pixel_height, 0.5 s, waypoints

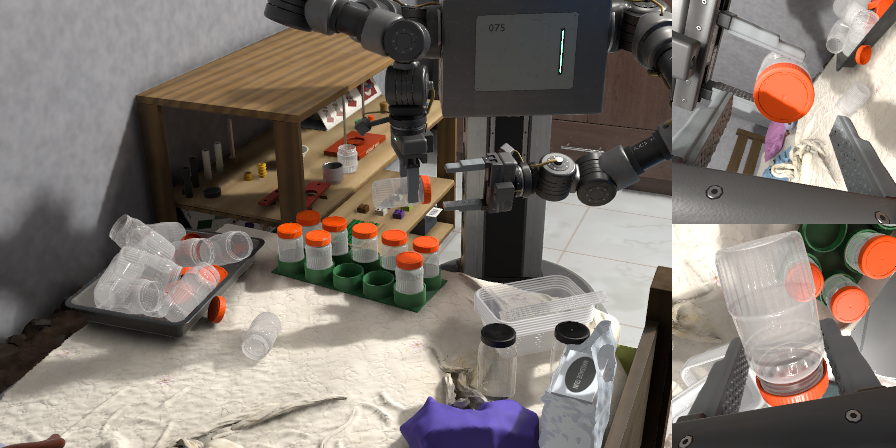R 111 652 1478, 1 100 0, -14 0 99, 55. L 192 655 1488, -99 0 -12, -2 99 16, 76. Base. Camera 923, -2 44 90, 100 5 0

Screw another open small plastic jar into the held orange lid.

R406189271499431500491 L454186267567500509500 B500500500
